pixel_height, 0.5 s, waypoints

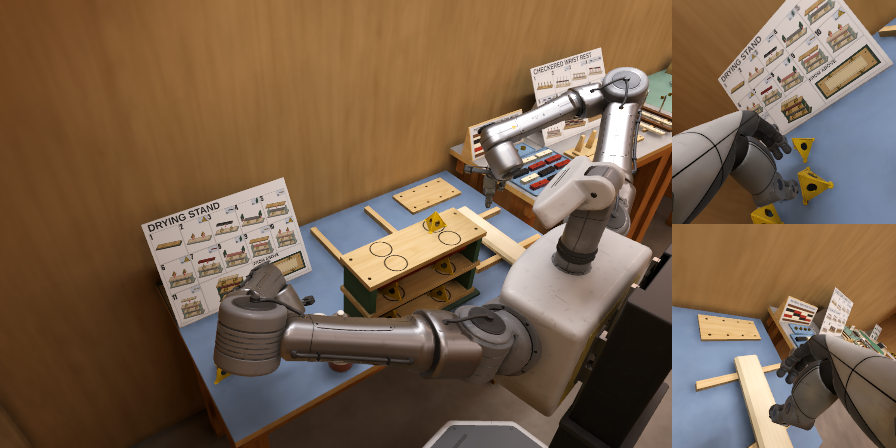R 446 868 1224, 3 100 7, 30 -7 95, 40, tips 14 22 134, 26 79 136, 6 78 136, -11 44 71. L -218 1002 848, -19 98 6, 67 17 -72, 39, tips 14 -23 134, 26 -78 135, 7 -79 135, -10 -43 71. Base. Camera 1085, 0 62 78, 100 1 0

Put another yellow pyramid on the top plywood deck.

R512194152494560505499t500501500m500499500r500500500 L252325083500500500499t500500500m500500500r500500500 B500500500
